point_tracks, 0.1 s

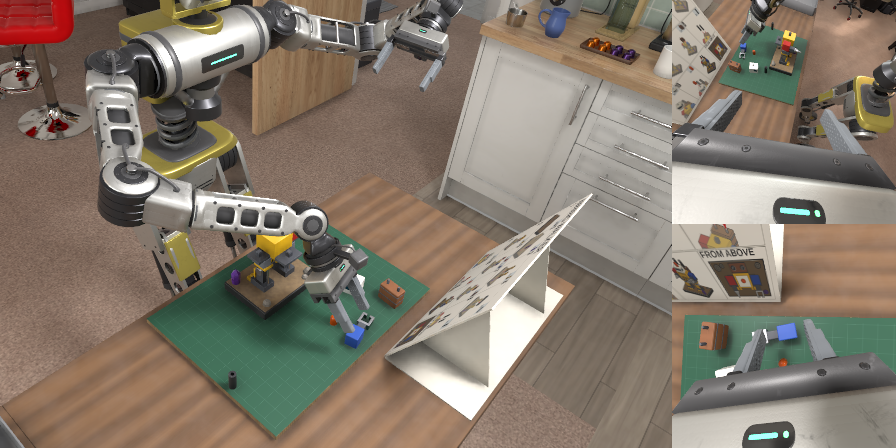R 35 168 1024, 41 83 38, -45 54 -71, 54. L 143 -329 1229, -52 84 -15, -82 -43 38, 110. Base. Camera 1666, 10 -76 -64
0: (327.3, 261.4, 0.979)
1: (362.3, 301.0, 1.050)
2: (345.2, 327.2, 0.998)
10: (426.0, 32.4, 1.247)
11: (374.7, 65.5, 1.254)
12: (425.0, 84.8, 1.204)
base: (0.000, 0.000, 0.000)

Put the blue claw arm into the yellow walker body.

0: (326.5, 268.7, 0.991)
1: (361.2, 307.5, 1.062)
2: (344.1, 333.6, 1.009)
10: (426.0, 32.4, 1.247)
11: (374.7, 65.5, 1.254)
12: (425.1, 84.8, 1.204)
